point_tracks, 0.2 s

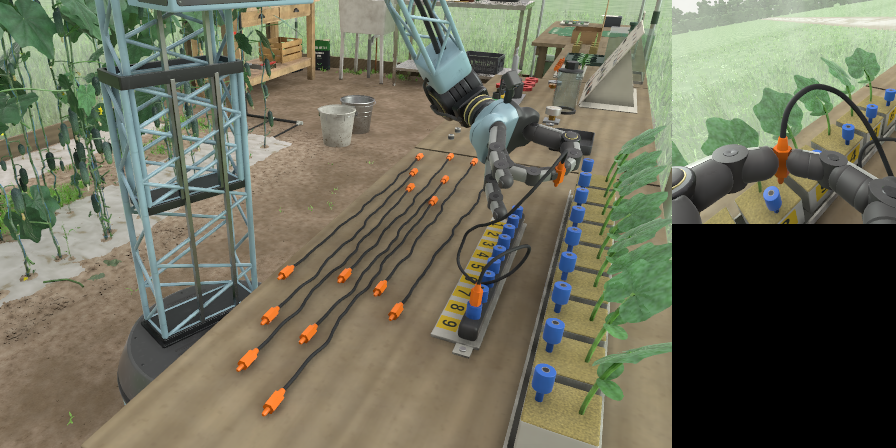R 334 -76 808, 41 61 -68, -91 34 -25, 5, tips 0 -17 158, 30 103 172, 0 12 161, -30 103 172. Base. Camera 495, 1 -89 -45
0: (506.9, 132.6, 0.889)
1: (563.9, 169.5, 0.811)
2: (550.3, 174.9, 0.805)
3: (0.000, -0.017, 0.158)
4: (0.030, 0.103, 0.172)
5: (0.000, 0.012, 0.161)
6: (-0.030, 0.103, 0.172)
base: (0.000, 0.000, 0.000)

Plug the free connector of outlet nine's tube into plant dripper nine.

0: (503.0, 155.8, 0.839)
1: (574.3, 186.0, 0.764)
2: (565.6, 190.4, 0.754)
3: (0.000, -0.001, 0.149)
4: (0.030, 0.102, 0.173)
5: (0.000, -0.014, 0.144)
6: (-0.030, 0.102, 0.173)
